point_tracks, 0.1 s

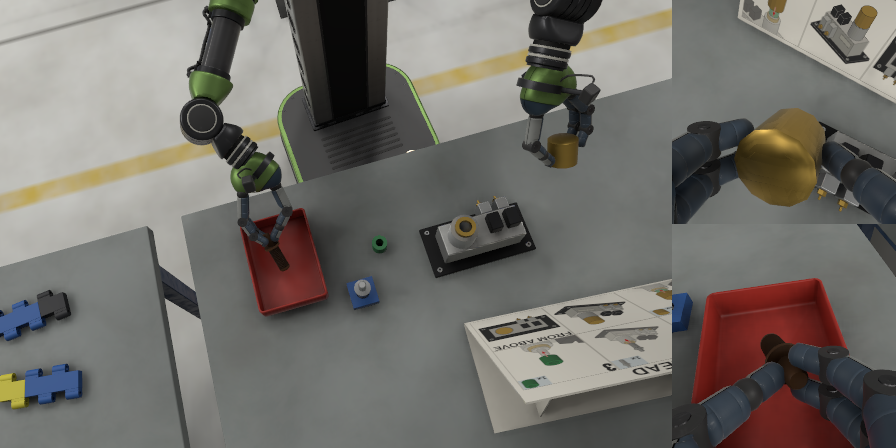R -122 20 1033, 19 94 27, -98 20 -1, 2, tips 0 -8 145, 12 12 147, -12 11 147. L 366 -124 904, 43 71 56, -78 60 -16, 41, tips 0 31 145, 12 -27 145, -12 -28 145. Base. Camera 1044, -6 -33 -94
0: (254.0, 170.8, 1.000)
1: (274.8, 232.5, 1.033)
2: (263.2, 234.9, 1.033)
3: (0.000, -0.008, 0.145)
4: (0.012, 0.012, 0.147)
5: (-0.012, 0.011, 0.147)
10: (545.2, 83.0, 0.837)
11: (547.7, 157.0, 0.899)
12: (574.9, 135.2, 0.909)
13: (0.000, 0.031, 0.145)
14: (0.012, -0.027, 0.145)
15: (-0.012, -0.028, 0.145)
base: (0.000, 0.000, 0.000)

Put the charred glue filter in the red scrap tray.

0: (255.8, 174.6, 1.015)
1: (276.1, 235.4, 1.048)
2: (265.7, 237.6, 1.048)
3: (0.000, 0.000, 0.141)
4: (0.012, 0.005, 0.145)
5: (-0.012, 0.005, 0.145)
10: (545.2, 82.5, 0.836)
11: (551.0, 154.0, 0.900)
12: (571.8, 137.3, 0.907)
13: (0.000, -0.002, 0.132)
14: (0.012, -0.002, 0.136)
15: (-0.012, -0.001, 0.136)
